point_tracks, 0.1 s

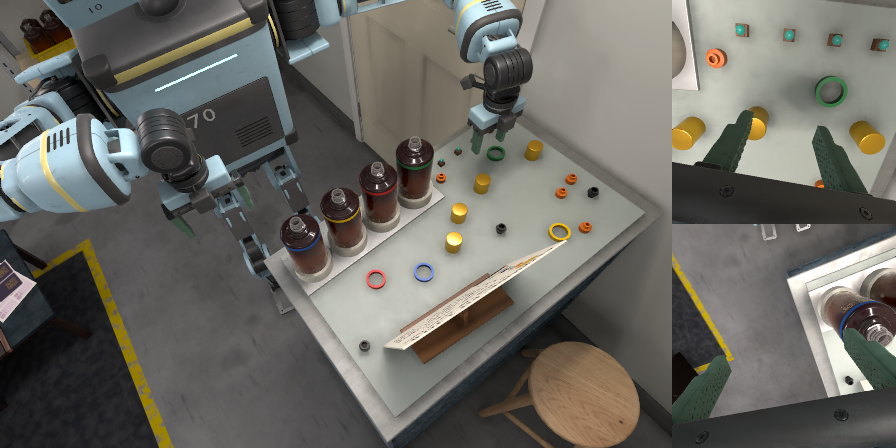R -219 -15 776, 14 50 85, 88 -46 13, 110. L 361 -194 985, 13 51 85, 88 -45 14, 59. Base. Camera 910, -14 -51 -85
0: (189.7, 176.6, 0.674)
1: (185.7, 231.0, 0.768)
2: (249.3, 199.4, 0.785)
10: (497.3, 103.1, 0.883)
11: (500.9, 134.2, 0.990)
12: (473.3, 148.4, 0.979)
base: (0.000, 0.000, 0.000)

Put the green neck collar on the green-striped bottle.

0: (189.8, 176.6, 0.674)
1: (185.7, 231.0, 0.768)
2: (249.3, 199.4, 0.785)
10: (503.5, 104.1, 0.922)
11: (506.6, 133.9, 1.029)
12: (480.0, 147.7, 1.018)
